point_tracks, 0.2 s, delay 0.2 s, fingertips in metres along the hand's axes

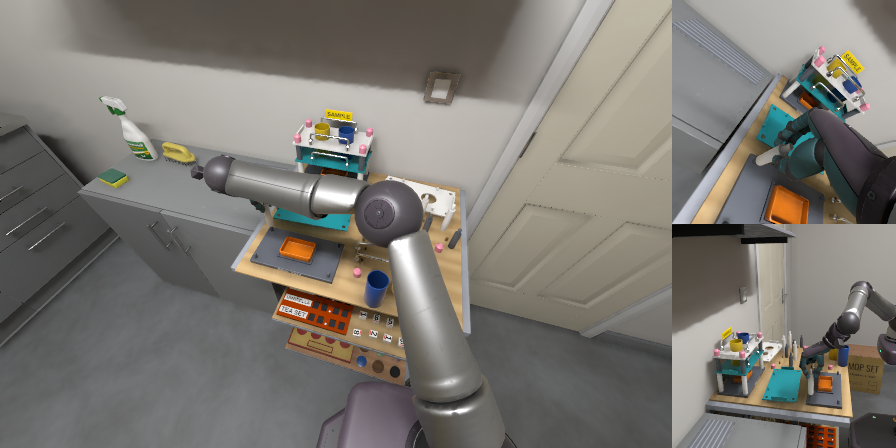R -206 -57 772, 2 63 77, 29 -74 60, 11, tips 15 30 124, 24 57 126, 6 56 125, -10 43 56, -22 42 51. Base. Camera 1517, 0 -66 -75
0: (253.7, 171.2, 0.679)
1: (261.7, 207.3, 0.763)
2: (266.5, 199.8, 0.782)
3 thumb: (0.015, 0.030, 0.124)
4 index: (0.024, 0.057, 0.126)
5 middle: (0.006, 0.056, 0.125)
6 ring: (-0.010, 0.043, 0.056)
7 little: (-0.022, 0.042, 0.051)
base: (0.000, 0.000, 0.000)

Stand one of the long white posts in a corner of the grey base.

0: (255.2, 175.4, 0.692)
1: (263.9, 209.3, 0.779)
2: (267.0, 204.5, 0.791)
3 thumb: (0.017, 0.052, 0.117)
4 index: (0.021, 0.044, 0.121)
5 middle: (0.006, 0.045, 0.120)
6 ring: (-0.010, 0.043, 0.055)
7 little: (-0.021, 0.042, 0.051)
